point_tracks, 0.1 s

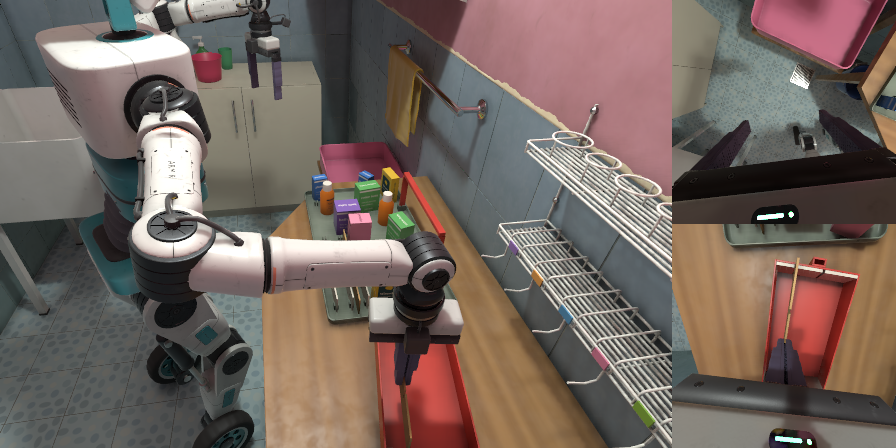R 112 253 671, -1 79 61, 100 3 -1, 2. L -229 -441 1319, -2 79 61, 65 48 -60, 128. Base. Camera 687, 2 -79 -61
0: (411.3, 329.1, 0.598)
1: (395.5, 374.0, 0.671)
2: (408.5, 374.4, 0.671)
10: (262.0, 50.2, 1.246)
11: (278.1, 95.2, 1.275)
12: (253.5, 82.7, 1.363)
base: (0.000, 0.000, 0.000)

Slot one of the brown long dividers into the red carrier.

0: (411.2, 330.2, 0.599)
1: (395.8, 374.9, 0.673)
2: (407.8, 375.2, 0.673)
10: (262.1, 50.3, 1.246)
11: (278.1, 95.2, 1.275)
12: (253.6, 82.8, 1.363)
